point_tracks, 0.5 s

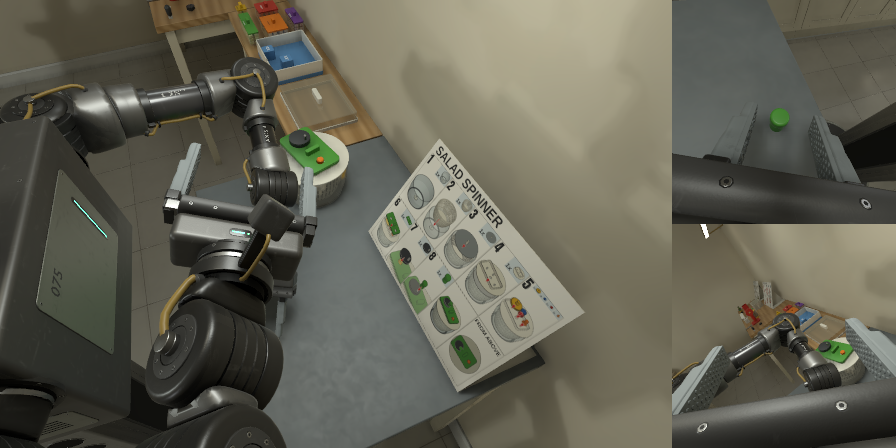R -91 -59 414, -2 -77 64, 96 17 24, 110. L -146 213 780, -9 100 4, -99 -9 9, 50. Camera 818, -2 -59 -81
0: (234.6, 260.4, 0.337)
1: (188.4, 155.4, 0.399)
2: (309.6, 180.4, 0.429)
10: (268.0, 269.3, 0.775)
11: (246.8, 325.7, 0.783)
12: (280.1, 329.6, 0.777)

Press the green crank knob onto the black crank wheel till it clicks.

0: (235.2, 261.6, 0.337)
1: (188.9, 156.3, 0.398)
2: (310.2, 181.2, 0.429)
10: (267.9, 281.1, 0.779)
11: (249.1, 337.3, 0.786)
12: (277.5, 340.7, 0.781)
